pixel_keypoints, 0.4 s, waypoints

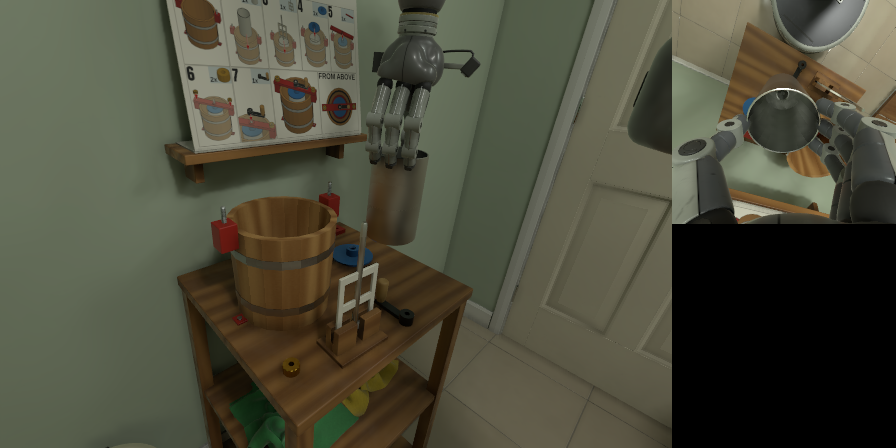R 114 -135 592, -7 91 41, -41 35 -84, 92, tips 0 -59 176, 30 49 178, 0 56 178, -30 47 178. Base. Camera 438, 5 -90 -42

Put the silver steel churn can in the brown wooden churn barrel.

R542185382554316365508314427t500522498i500491499m500481499r500493499 B500500500
